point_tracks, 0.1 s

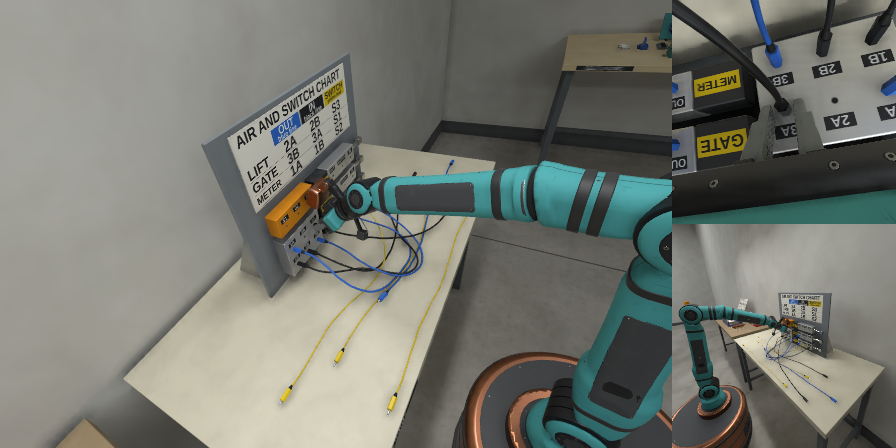R -47 1 963, -56 31 76, -49 62 -61, 22. Camera 756, -13 -75 -65
0: (342.5, 209.4, 0.872)
1: (322.7, 219.0, 0.976)
2: (315.6, 227.6, 0.951)

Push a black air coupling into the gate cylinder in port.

0: (351.3, 204.6, 0.848)
1: (330.4, 214.7, 0.953)
2: (323.1, 223.4, 0.928)
